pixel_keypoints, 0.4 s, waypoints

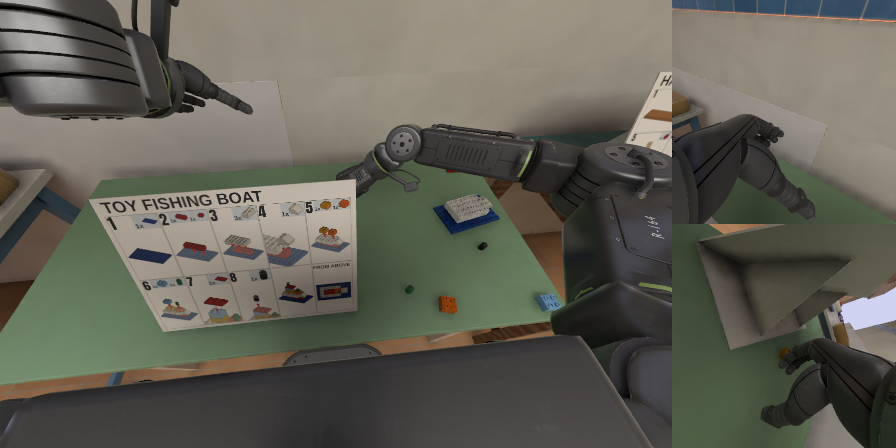R 28 -63 580, -17 26 95, -87 41 -27, 52, tips 13 7 104, 20 71 105, 6 71 105, -8 33 55, -18 32 50. L -166 -186 333, 46 -11 88, 79 50 -35, 81, tips 13 10 103, 18 -89 104, 3 -89 105, -11 -90 102, -24 -88 86. Base. Camera 536, 0 -56 -83

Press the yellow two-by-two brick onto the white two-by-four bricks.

R516435509516456510492475503t500500500i500500500r500500500l501500500 L281242499409327499367295499 B500500500
